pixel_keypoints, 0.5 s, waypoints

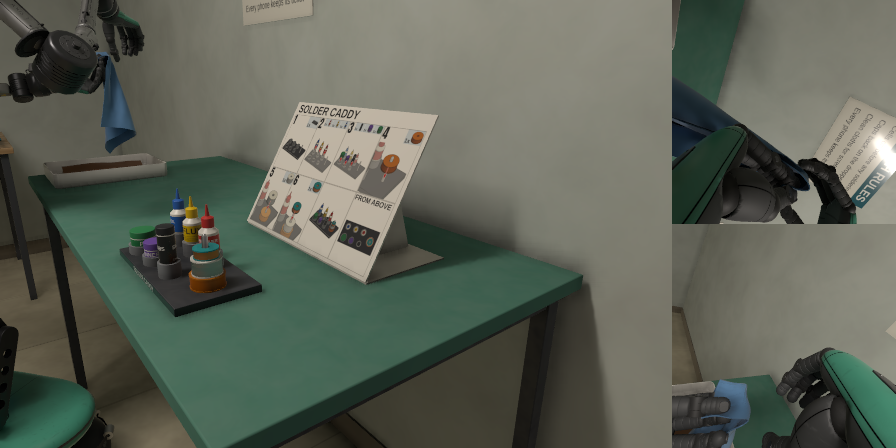R -611 -485 1364, -9 80 60, 14 -58 80, 40, tips 14 19 124, 21 74 125, 4 75 125, -13 75 122, -28 77 109. L -672 -468 1362, 74 -63 -22, -55 -39 -74, 0, tips 14 -42 124, 22 -50 126, 6 -47 125, -13 -47 122, -27 -49 109. Base. Camera 334, 0 -95 -30

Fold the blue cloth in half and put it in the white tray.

R279178500280251497292239502t500501500i500500500m500500500r500500500l500500500 L239298500t505464481i496521490m499510494r500500500l500500500 B500500500
